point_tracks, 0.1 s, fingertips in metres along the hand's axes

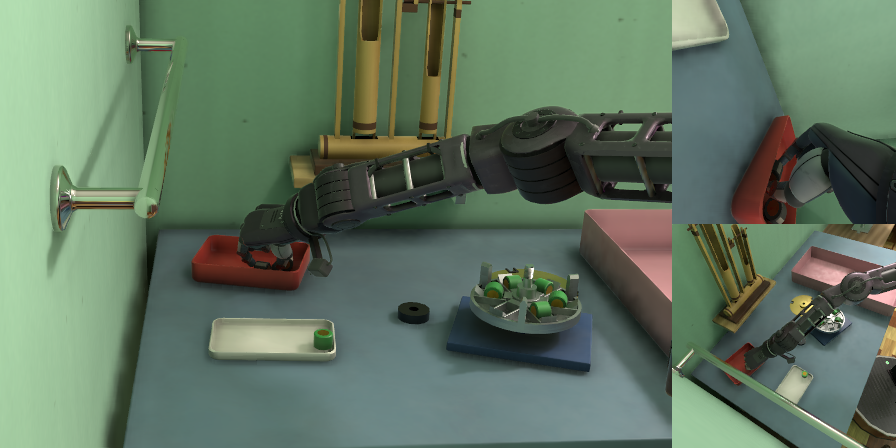R -100 54 1378, -6 55 84, -97 -22 7, 12, tips 13 22 105, 13 56 106, 6 37 53, -8 35 47, -18 35 43. Base. Camera 1373, 4 -93 -36
0: (262.6, 213.6, 1.278)
1: (273.8, 264.6, 1.377)
2: (251.2, 259.3, 1.379)
3 thumb: (0.013, 0.022, 0.105)
4 index: (0.013, 0.056, 0.106)
5 middle: (0.006, 0.037, 0.053)
6 ring: (-0.008, 0.035, 0.047)
7 little: (-0.018, 0.035, 0.043)
base: (0.000, 0.000, 0.000)

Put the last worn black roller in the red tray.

0: (262.7, 213.6, 1.278)
1: (277.5, 265.4, 1.376)
2: (247.6, 258.4, 1.379)
3 thumb: (0.013, 0.016, 0.105)
4 index: (0.013, 0.063, 0.106)
5 middle: (0.006, 0.036, 0.059)
6 ring: (-0.008, 0.034, 0.052)
7 little: (-0.018, 0.034, 0.047)
